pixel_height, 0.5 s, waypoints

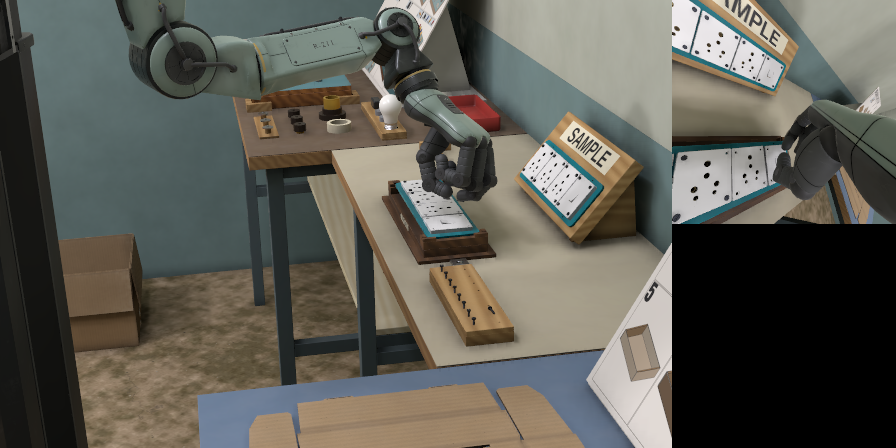R 146 553 1525, -15 96 -22, 84 1 -55, 0, tips 22 44 128, 25 70 130, 8 52 90, -14 48 80. Base. Camera 619, -2 36 93, 100 4 0

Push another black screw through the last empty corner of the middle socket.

R459224059510578486500t500500500i500500500m500500500r500500500 B500500500
